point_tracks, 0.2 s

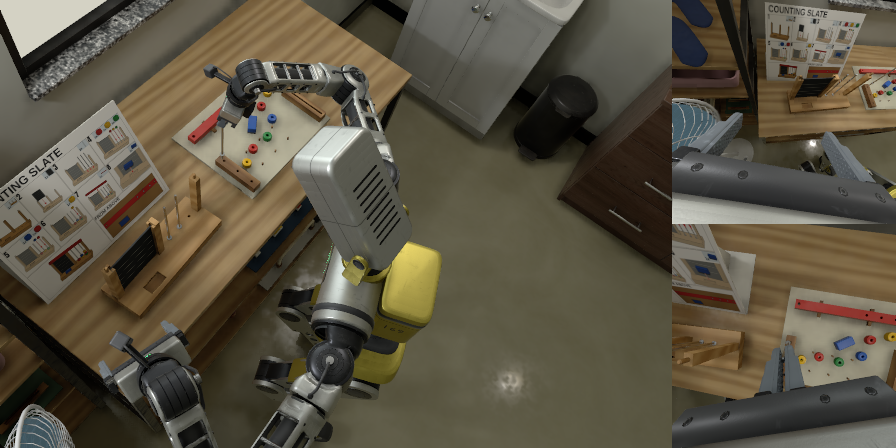R -284 -259 1438, -47 33 82, 22 -86 47, 5. L -351 217 1007, -54 -14 83, 76 -51 41, 110. Base. Camera 2232, 18 -44 -88
0: (237.9, 95.6, 1.340)
1: (220.5, 123.8, 1.432)
2: (223.6, 116.1, 1.444)
10: (155.2, 370.6, 0.907)
11: (168.2, 325.0, 1.033)
12: (101.6, 369.0, 0.980)
base: (0.000, 0.000, 0.000)

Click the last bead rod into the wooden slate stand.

0: (228.2, 96.3, 1.319)
1: (211.5, 125.8, 1.411)
2: (213.0, 119.3, 1.420)
10: (154.9, 370.6, 0.908)
11: (168.0, 325.0, 1.034)
12: (101.4, 369.0, 0.980)
